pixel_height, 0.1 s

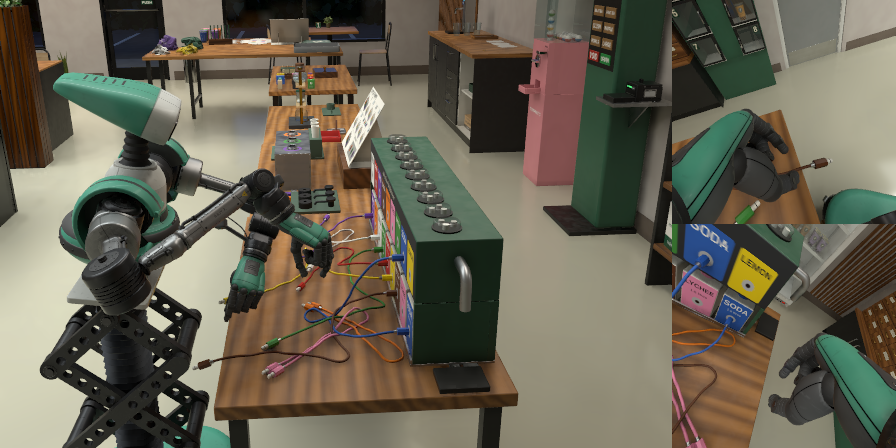R -56 611 1324, 1 100 0, 99 -1 -12, 13, tips 15 27 125, 15 67 125, 6 43 74, -10 40 66, -21 39 59. L -263 764 1433, -41 91 -7, -11 3 99, 13, tips 15 -27 124, 15 -67 125, 7 -43 74, -10 -41 66, -21 -39 60. Base. Camera 875, -1 36 93, 100 2 0

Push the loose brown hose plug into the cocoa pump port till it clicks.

R313270264500500500501t500500500i500500500m500500500r500500500l500500500 L217331081499520504500t500500500i500500500m500500500r500500500l500500500 B500500500
